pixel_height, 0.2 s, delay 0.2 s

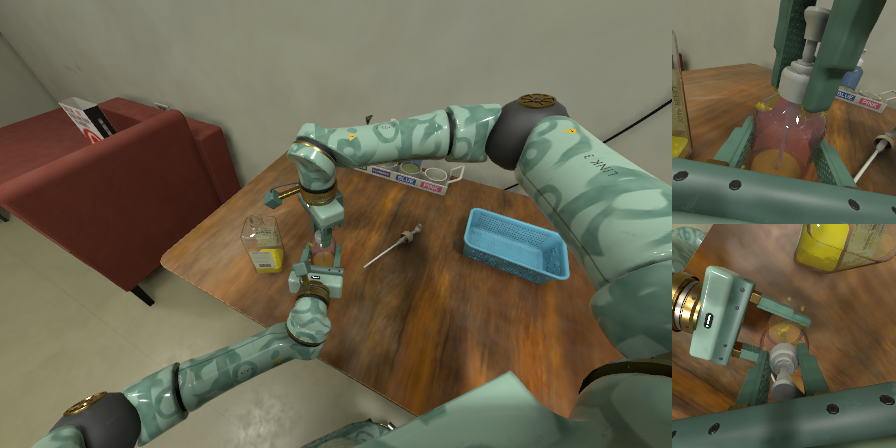R -32 422 345, 0 100 0, -50 0 86, 30. L -30 484 355, 12 14 98, 99 1 -12, 61. Base. Head -20 48. Camera 556, 0 74 67, 100 0 0

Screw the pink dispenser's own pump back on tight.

R321234135500515500491 L322248071500496501495 B500500500 E501500
